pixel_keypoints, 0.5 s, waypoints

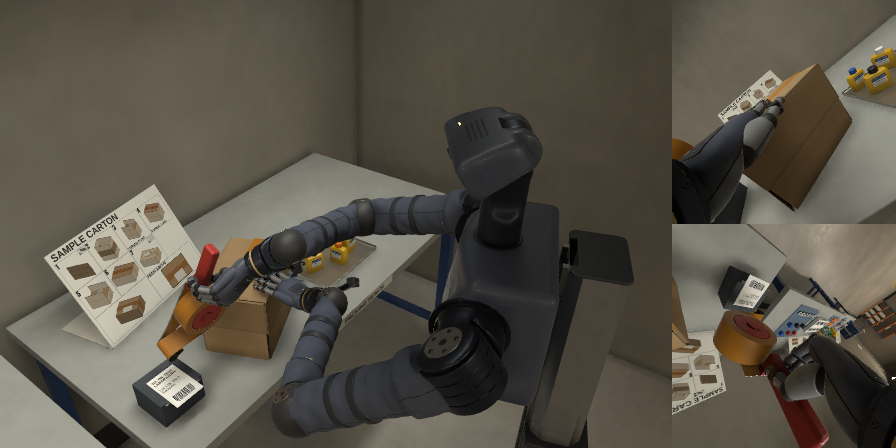R -290 122 1195, -88 -14 45, -27 93 -26, 0, tips 38 44 119, 16 65 126, 4 49 123, -12 49 119, -27 53 108. L -125 210 1447, -30 58 76, 64 71 -29, 30, tips 56 -104 74, 27 -144 96, 4 -154 101, -18 -146 96, -40 -123 85. Base. Camera 1088, -2 -84 -54

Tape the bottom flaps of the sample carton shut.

R394552449363533476357547475t485523488i504476492m501494496r500500500l500500500 L462580493456627493446609492t500500500i501505506m502505506r500498497l500500500 B500500500
